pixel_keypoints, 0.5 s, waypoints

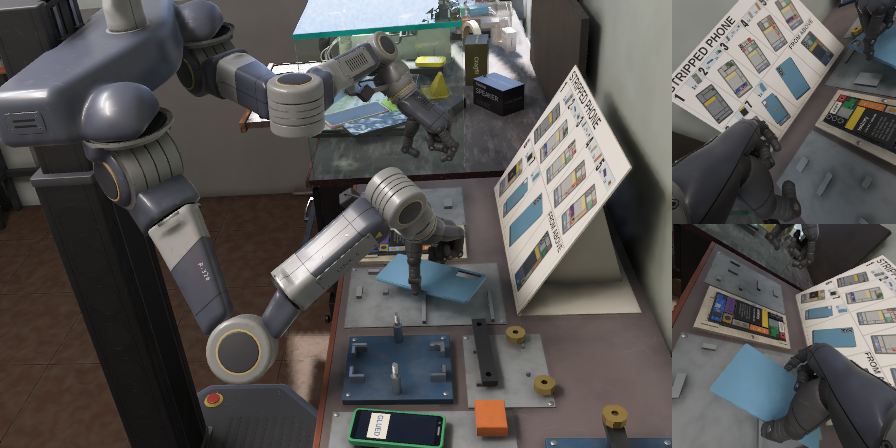R 157 80 1206, 11 85 52, 55 -49 68, 52, tips 15 0 124, 15 91 125, 6 44 71, -10 40 63, -21 40 57. L 189 -127 1443, 11 85 52, -86 -19 48, 27, tips 16 -17 106, 16 -76 108, 6 -43 74, -10 -40 66, -21 -39 60. Base. Camera 765, -11 -85 -52

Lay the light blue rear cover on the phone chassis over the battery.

R575432577578533576581507571t500504501i500496500m500500500r500500500l500500500 L590321500583402499602407501t500500500i500500500m499500500r500500499l500500500
